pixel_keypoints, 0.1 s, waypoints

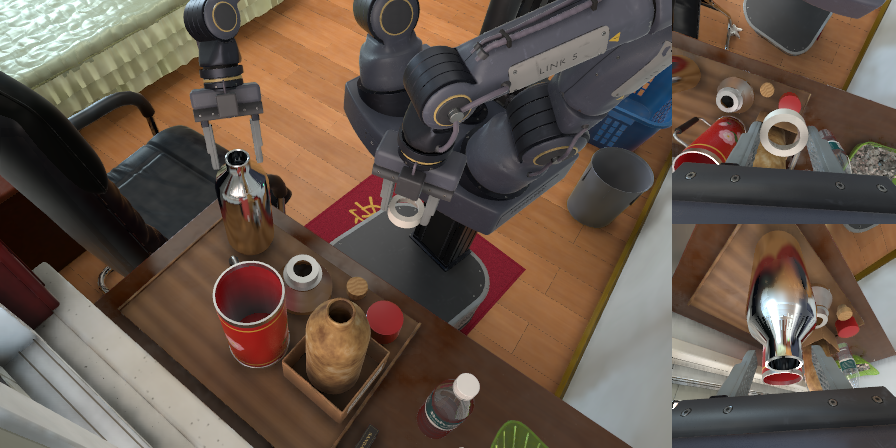R -171 -114 828, 10 92 37, 97 -17 17, 64. L 105 -23 709, -5 57 82, 91 35 -19, 52. Base. Camera 889, 5 -57 -82

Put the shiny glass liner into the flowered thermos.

R389299503378409502426399502 L585392500590487501548464499 B500500500
